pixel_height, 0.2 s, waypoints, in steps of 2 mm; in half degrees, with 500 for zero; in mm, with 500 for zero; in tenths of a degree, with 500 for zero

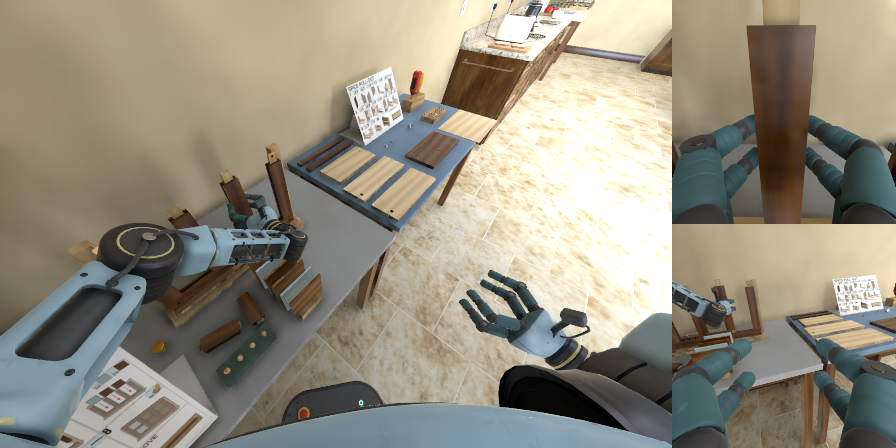R 301 446 191, -58 9 81, 82 7 57, 60, tips 19 -38 131, 19 38 131, -19 38 131, -19 -38 131. L -282 480 470, -77 1 64, 64 1 77, 36, tips 19 24 130, 19 -28 131, -19 -28 131, -19 24 131. Base. Camera 1466, 0 77 64, 100 0 0

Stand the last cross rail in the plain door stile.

R480290510500500500501t500499501i500500500m500501500r500499500 L241206489500500500485t500475490i499542479m499542478r500461480 B500500500
